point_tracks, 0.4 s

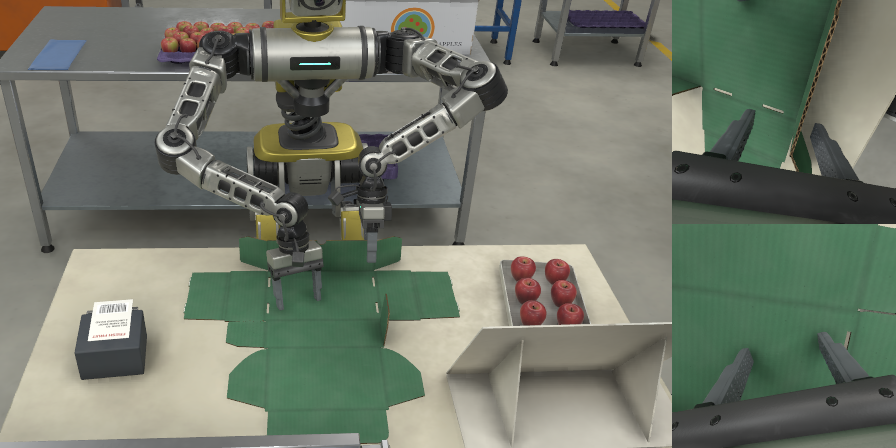R -81 164 1600, 6 93 37, -92 20 -34, 76. L 78 62 1671, -1 95 31, -5 -31 95, 65. Base. Camera 1062, 3 -82 -57
0: (293.0, 247.8, 1.555)
1: (318.1, 292.9, 1.616)
2: (277.0, 303.1, 1.584)
10: (370.4, 199.8, 1.634)
11: (367.2, 243.9, 1.712)
12: (370.8, 256.9, 1.631)
base: (0.000, 0.000, 0.000)

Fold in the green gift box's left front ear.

0: (292.4, 255.2, 1.567)
1: (317.1, 299.0, 1.630)
2: (276.2, 309.5, 1.598)
10: (395.5, 212.9, 1.652)
11: (390.8, 255.7, 1.731)
12: (395.5, 269.3, 1.651)
